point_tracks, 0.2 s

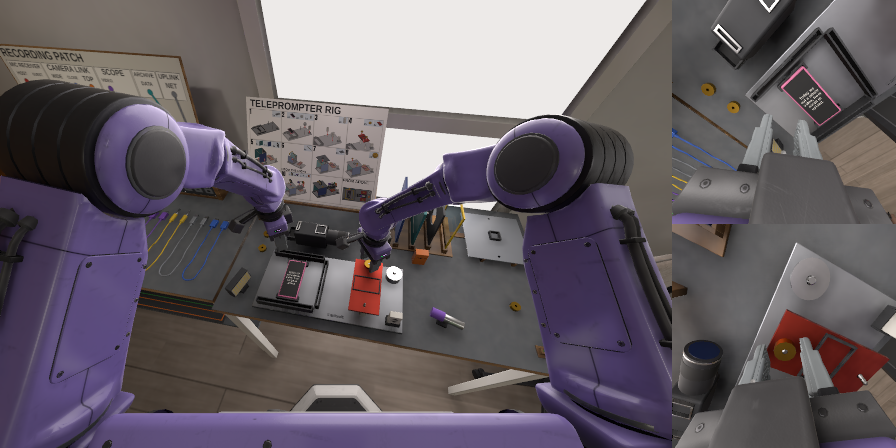R 99 111 726, 0 62 78, 44 71 -56, 39. L -159 49 694, -1 63 78, 43 71 -56, 29. Base. Head 0 52. Camera 1530, 0 -62 -78
0: (373.5, 237.3, 0.632)
1: (363.5, 252.9, 0.743)
2: (373.7, 268.7, 0.710)
10: (270.4, 212.1, 0.600)
11: (281.4, 246.8, 0.680)
12: (276.3, 233.9, 0.708)
base: (0.000, 0.000, 0.000)
head: (0.000, 0.899)

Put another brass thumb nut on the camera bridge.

0: (386.3, 232.0, 0.603)
1: (372.4, 249.8, 0.712)
2: (386.6, 264.4, 0.683)
10: (270.4, 212.2, 0.600)
11: (281.5, 246.9, 0.680)
12: (276.3, 234.0, 0.707)
